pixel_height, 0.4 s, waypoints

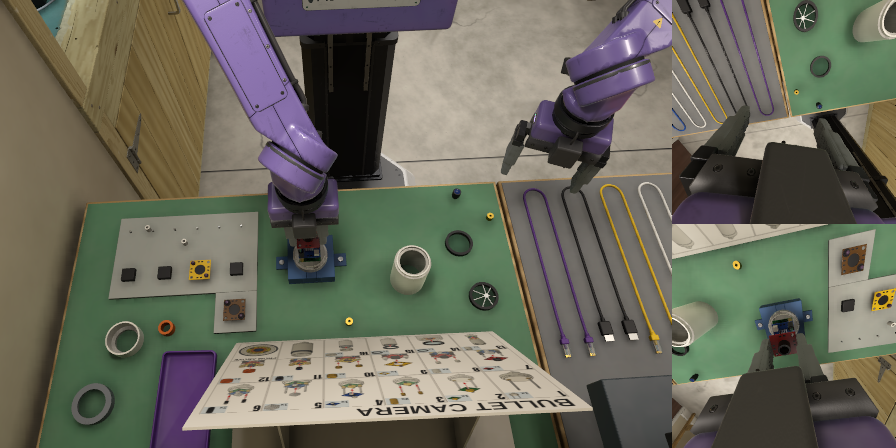R -45 685 340, 0 100 0, -100 0 -6, 35. L 314 622 414, 0 100 0, -94 0 33, 94. Base. Camera 796, 0 89 46, 100 0 0

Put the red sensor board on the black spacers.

R307235105500500500497 L541172174 B500500500
